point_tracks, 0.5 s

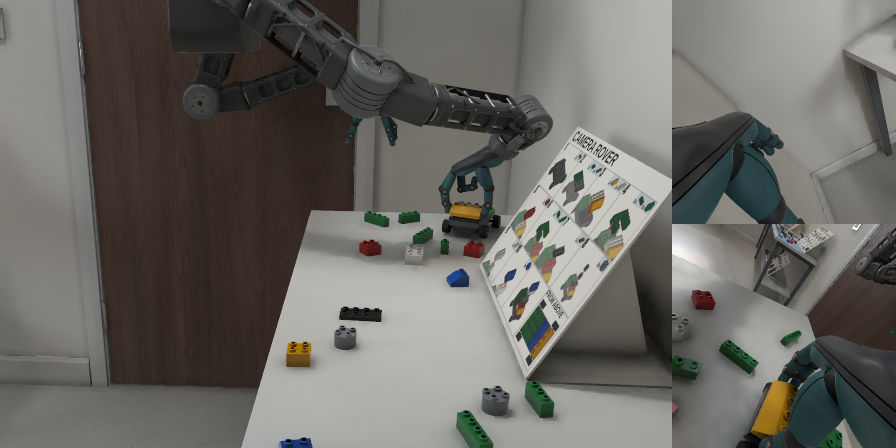R 270 -32 1471, -4 96 29, -89 -16 42, 61, tips 15 7 124, 23 82 126, 6 82 125, -10 41 61. L 91 -219 1873, -1 96 29, -100 1 -6, 96, tips 15 12 123, 21 -106 124, 4 -106 125, -13 -107 122. Base. Camera 449, 1 -96 -29
0: (470.2, 150.5, 1.436)
1: (484.0, 210.4, 1.454)
2: (446.4, 204.6, 1.488)
3: (0.015, 0.007, 0.124)
4: (0.023, 0.082, 0.126)
5: (0.006, 0.082, 0.125)
6: (-0.010, 0.041, 0.061)
10: (370.6, 94.6, 1.838)
11: (347.7, 140.5, 1.869)
12: (391.3, 140.3, 1.876)
13: (0.015, 0.012, 0.123)
14: (0.021, -0.106, 0.124)
15: (0.004, -0.106, 0.125)
16: (-0.013, -0.107, 0.122)
base: (0.000, 0.000, 0.000)

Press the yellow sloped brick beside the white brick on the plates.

0: (470.7, 153.0, 1.439)
1: (480.9, 212.1, 1.460)
2: (450.3, 207.3, 1.488)
3: (0.015, 0.011, 0.125)
4: (0.024, 0.079, 0.126)
5: (0.006, 0.080, 0.125)
10: (370.6, 94.6, 1.838)
11: (347.8, 140.4, 1.869)
12: (391.4, 140.3, 1.876)
